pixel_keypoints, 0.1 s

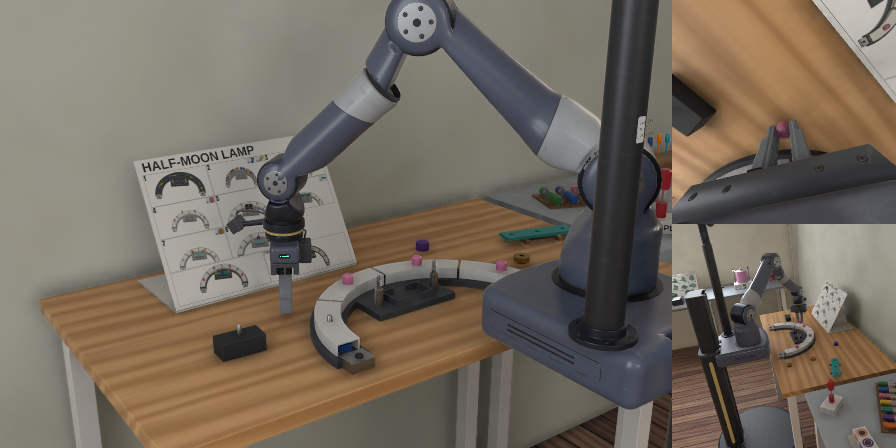R -86 135 1416, 1 95 32, -6 -32 95, 18. Base. Camera 612, -1 -95 -32

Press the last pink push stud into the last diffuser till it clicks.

R450491489451595492451586487 B500500500
